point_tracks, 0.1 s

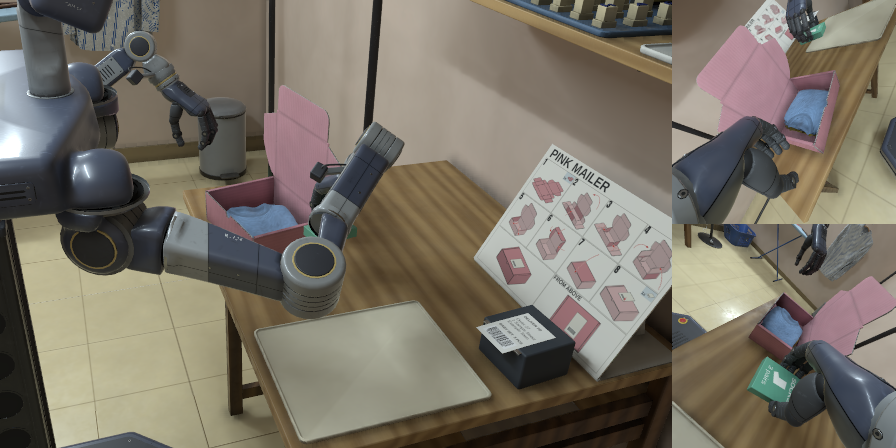R -13 6 1361, -6 88 48, -54 -43 72, 48, tips 14 15 124, 22 78 125, 4 78 125, -13 78 122, -27 73 109. L -333 -188 1615, -6 88 48, -98 -14 14, 35, tips 15 -22 124, 21 -71 125, 4 -72 125, -12 -72 122, -28 -74 109. Base. Camera 1596, 5 -87 -49
0: (331.8, 169.6, 1.304)
1: (337.8, 233.6, 1.337)
2: (319.3, 218.5, 1.386)
3: (0.014, 0.015, 0.124)
4: (0.022, 0.078, 0.125)
5: (0.004, 0.078, 0.125)
6: (-0.013, 0.078, 0.122)
7: (-0.027, 0.073, 0.109)
10: (188.4, 91.2, 1.557)
11: (179.4, 139.9, 1.619)
12: (202.1, 142.9, 1.611)
13: (0.015, -0.022, 0.124)
14: (0.021, -0.071, 0.125)
15: (0.004, -0.072, 0.125)
16: (-0.012, -0.072, 0.122)
17: (-0.028, -0.074, 0.109)
base: (0.000, 0.000, 0.000)

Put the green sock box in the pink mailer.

0: (314.6, 157.9, 1.339)
1: (318.9, 218.8, 1.379)
2: (305.4, 207.6, 1.417)
3: (0.015, 0.058, 0.109)
4: (0.021, 0.052, 0.119)
5: (0.004, 0.064, 0.121)
6: (-0.012, 0.071, 0.121)
10: (188.4, 91.1, 1.557)
11: (179.4, 139.9, 1.619)
12: (202.1, 142.8, 1.611)
14: (0.021, -0.072, 0.125)
16: (-0.013, -0.071, 0.122)
